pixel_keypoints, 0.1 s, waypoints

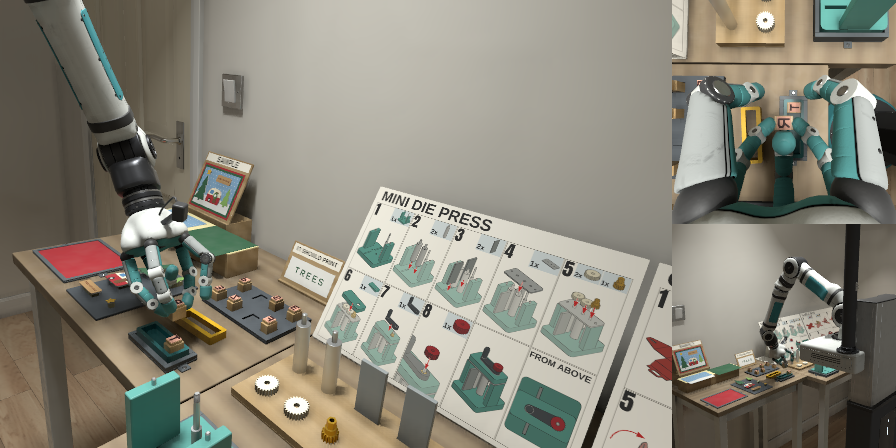R -250 122 656, 34 94 -8, -93 34 9, 42, tips 0 -49 146, 47 -15 147, 11 14 149, 12 -17 93, -17 -6 149. Base. Camera 425, 11 -95 -30

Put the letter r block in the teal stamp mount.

R310517487345620490317633489t500500500i500500500m486488490r500500500l516510490 B500500500
